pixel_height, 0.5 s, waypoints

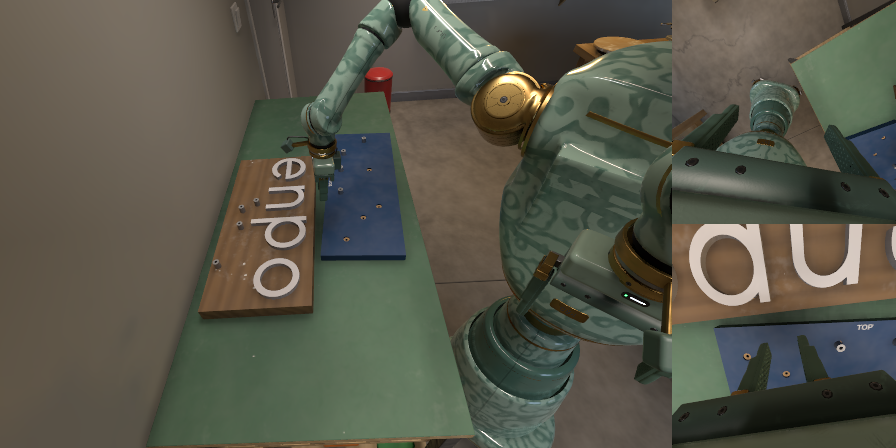R -70 577 668, -8 100 -2, -13 1 99, 35. L 251 364 161, 0 100 0, -75 0 66, 110. Base. Camera 698, -4 73 69, 100 6 0

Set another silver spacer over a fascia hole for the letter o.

R256225113496500520500 L581334333 B500500500
